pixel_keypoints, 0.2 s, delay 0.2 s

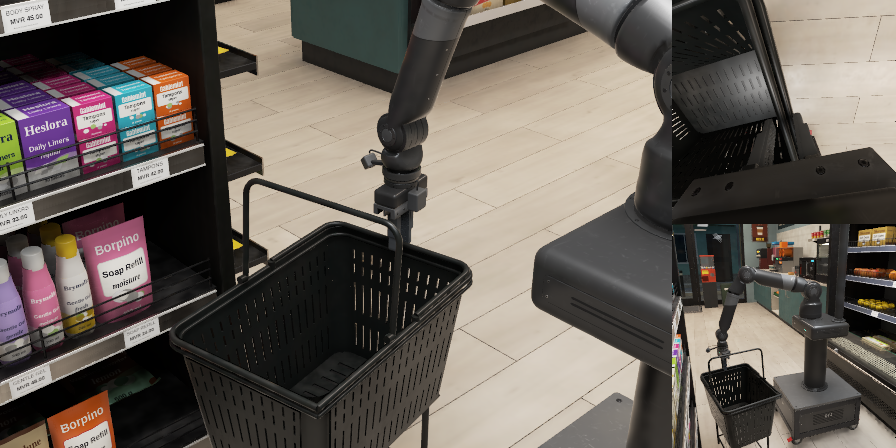R 119 30 1769, 1 88 47, 60 -39 70, 27. Camera 1386, -2 -88 -47

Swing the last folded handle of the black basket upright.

R564436500558527503566518497
